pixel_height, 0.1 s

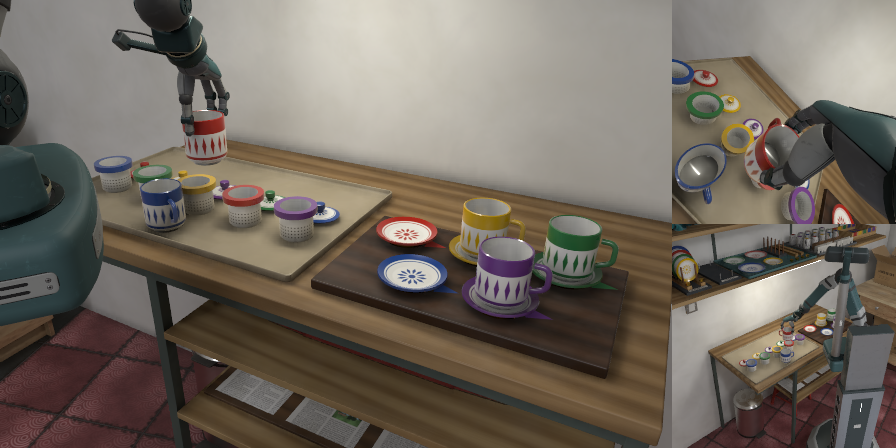R -238 278 987, -7 100 2, 33 0 94, 66, tips 15 7 124, 21 88 125, 4 89 125. Base. Camera 484, 0 44 90, 100 0 0

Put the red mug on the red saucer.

R233124204500513499485t501523498i499484499m500492499
